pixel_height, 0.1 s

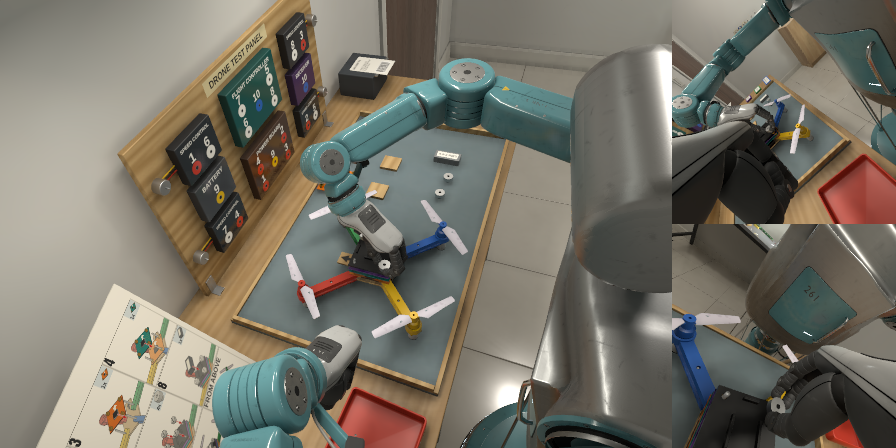R 11 678 489, 0 100 -1, 71 -1 -71, 14, tips 16 33 123, 24 62 125, 6 61 124. L -56 595 239, 0 100 0, -40 0 -92, 0, tips 21 -44 80, 17 -47 124, 6 -43 74. Base. Camera 778, -8 75 66, 99 11 0

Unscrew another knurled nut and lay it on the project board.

R383262101502441500487t498510498i499495499m499496499 L343382182500500500500t501500499i499499501m500500500 B500500500
